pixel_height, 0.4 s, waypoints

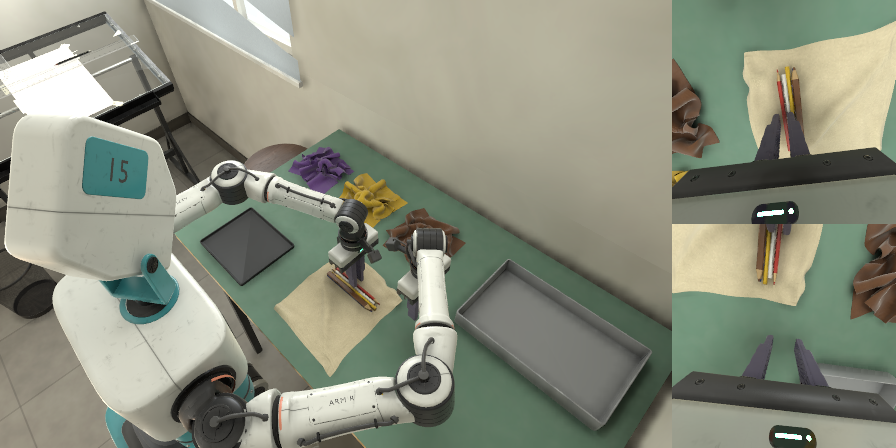R 135 952 530, 0 100 0, 73 0 68, 40. L -19 986 644, 0 100 0, -73 0 -68, 14. Base. Camera 1025, -6 76 65, 100 7 0

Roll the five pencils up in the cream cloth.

R418306072500500500500 L353270050499500500507 B500500500
